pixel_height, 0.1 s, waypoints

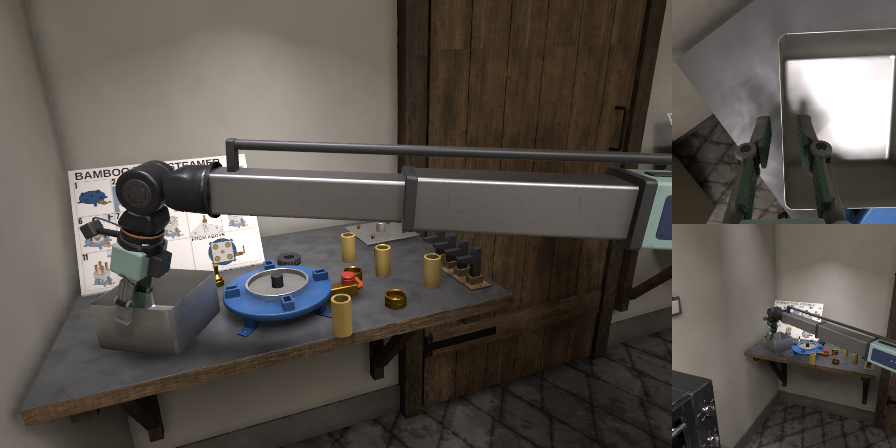R -363 346 640, -33 94 7, 22 0 98, 26. Base. Camera 430, -2 31 95, 100 5 0

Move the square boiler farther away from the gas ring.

R132315073 B500500500
